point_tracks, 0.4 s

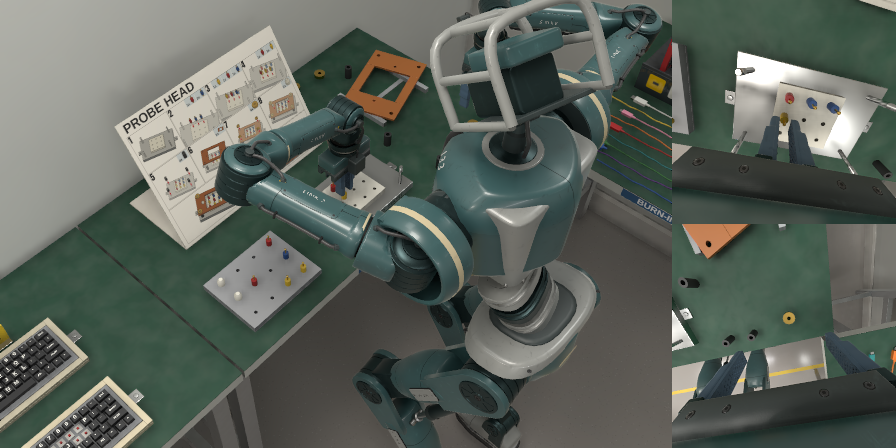R 324 -304 1795, 0 62 78, 68 -57 46, 110. L 18 -80 1710, 1 63 78, 68 -58 46, 14. Base. Camera 1357, -1 -62 -78
0: (487.7, 44.4, 1.701)
1: (462.1, 101.9, 1.765)
2: (496.7, 73.0, 1.825)
10: (343.3, 145.9, 1.616)
11: (348.6, 181.0, 1.718)
12: (337.9, 189.9, 1.702)
base: (0.000, 0.000, 0.000)

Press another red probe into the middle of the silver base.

0: (487.8, 44.4, 1.701)
1: (462.2, 101.8, 1.765)
2: (496.8, 72.9, 1.825)
10: (320.4, 151.0, 1.581)
11: (328.6, 185.4, 1.684)
12: (314.7, 196.7, 1.665)
